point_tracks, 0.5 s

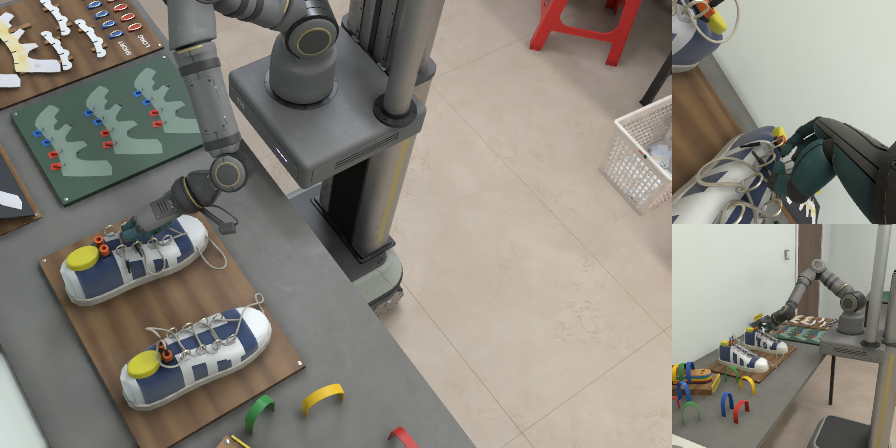R -346 23 1359, -54 42 73, -73 19 -66, 5, tips 14 27 90, 15 51 91, 6 37 62. Base. Camera 2103, 9 -55 -83
0: (162.5, 206.3, 1.272)
1: (142.4, 235.0, 1.367)
2: (129.8, 237.8, 1.351)
3: (0.014, 0.027, 0.090)
4: (0.015, 0.051, 0.091)
5: (0.006, 0.037, 0.062)
base: (0.000, 0.000, 0.000)

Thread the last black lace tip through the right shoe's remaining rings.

0: (175.5, 247.5, 1.271)
1: (147.0, 248.2, 1.370)
2: (134.5, 251.2, 1.354)
